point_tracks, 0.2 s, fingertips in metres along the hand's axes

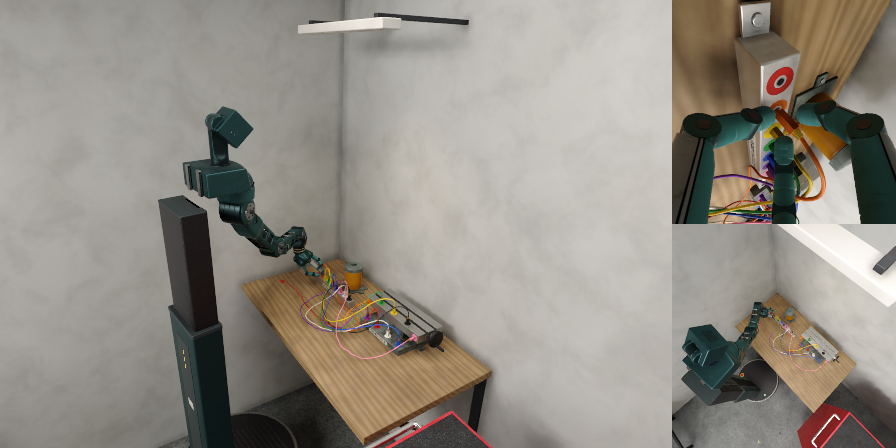R -81 245 2142, 69 67 29, 73 -65 -23, 24, tips 0 -18 151, 19 11 152, -19 11 152. Base. Camera 1940, 2 -93 -37
0: (302.3, 256.0, 2.107)
1: (315.9, 274.0, 2.147)
2: (322.1, 268.6, 2.136)
3 thumb: (0.000, -0.018, 0.151)
4 index: (0.019, 0.011, 0.152)
5 middle: (-0.019, 0.011, 0.152)
base: (0.000, 0.000, 0.000)

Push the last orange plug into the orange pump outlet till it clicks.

0: (302.3, 254.8, 2.105)
1: (315.5, 273.1, 2.145)
2: (322.5, 267.2, 2.134)
3 thumb: (0.000, -0.022, 0.153)
4 index: (0.019, 0.011, 0.153)
